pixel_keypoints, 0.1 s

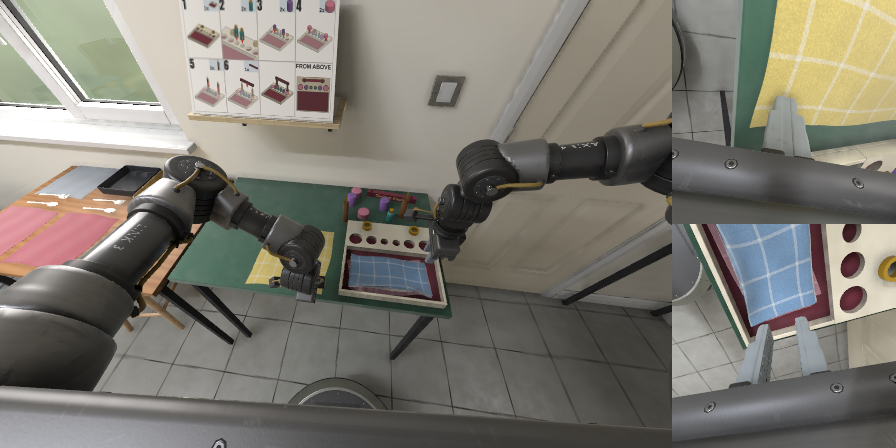R 254 81 607, 2 58 81, 15 -80 57, 24. L -69 187 702, 5 34 94, 14 -93 33, 0. Base. Head 3 49. Camera 1447, 0 -66 -75

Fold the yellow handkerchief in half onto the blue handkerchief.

R605505503 L471581496478583496477592496 B500500500
